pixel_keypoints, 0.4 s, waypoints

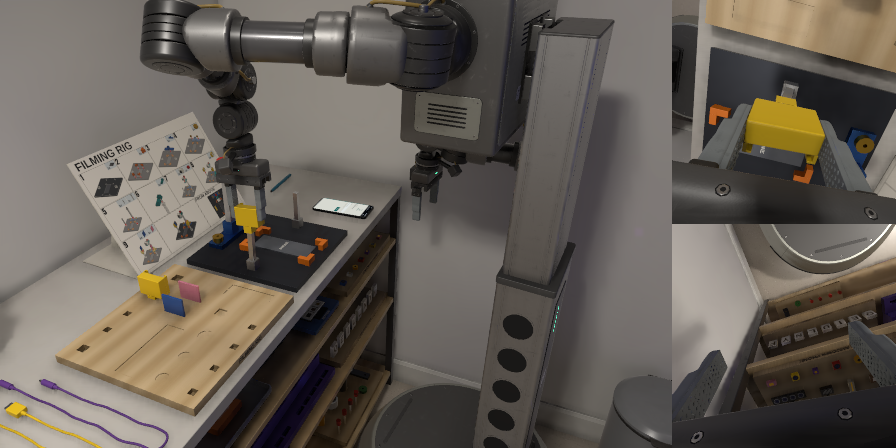R 247 -47 1493, 2 88 48, -51 42 -75, 110. L -193 -24 1191, 6 92 38, -91 -11 41, 58. Base. Camera 703, -2 -88 -48

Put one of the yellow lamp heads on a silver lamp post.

R590413500 L406408495400484495426489499 B500500500
